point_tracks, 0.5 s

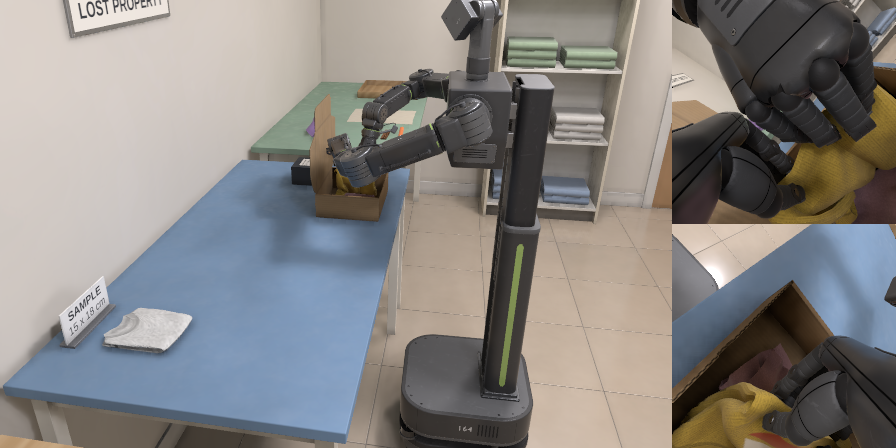R 109 -191 2040, -9 68 72, -23 69 -68, 5, tips 12 25 105, 18 43 106, 4 44 105, -11 40 103, -23 40 92. L 30 -196 2054, -9 68 73, -22 70 -68, 3, tips 13 -28 105, 19 -43 106, 3 -43 106, -11 -39 102, -23 -40 92. Base. Camera 821, -1 -91 -42
0: (370.3, 142.3, 1.953)
1: (366.6, 166.7, 2.049)
2: (365.2, 171.2, 2.032)
3: (0.012, 0.025, 0.105)
4: (0.018, 0.043, 0.106)
5: (0.004, 0.044, 0.105)
6: (-0.011, 0.040, 0.103)
7: (-0.023, 0.040, 0.092)
10: (347.1, 141.2, 1.967)
11: (342.9, 169.7, 2.046)
12: (344.2, 165.7, 2.062)
13: (0.013, -0.028, 0.105)
14: (0.019, -0.043, 0.106)
15: (0.003, -0.043, 0.106)
16: (-0.011, -0.039, 0.102)
17: (-0.023, -0.040, 0.092)
base: (0.000, 0.000, 0.000)

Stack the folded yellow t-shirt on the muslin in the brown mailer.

0: (369.9, 146.9, 1.946)
1: (366.0, 171.7, 2.040)
2: (364.9, 175.3, 2.026)
3: (0.014, 0.041, 0.100)
4: (0.017, 0.035, 0.103)
5: (0.004, 0.040, 0.104)
6: (-0.010, 0.039, 0.102)
7: (-0.023, 0.041, 0.092)
10: (346.4, 146.1, 1.960)
11: (342.3, 174.3, 2.040)
12: (343.5, 170.7, 2.054)
13: (0.014, -0.042, 0.100)
14: (0.017, -0.034, 0.102)
15: (0.004, -0.038, 0.103)
16: (-0.010, -0.038, 0.103)
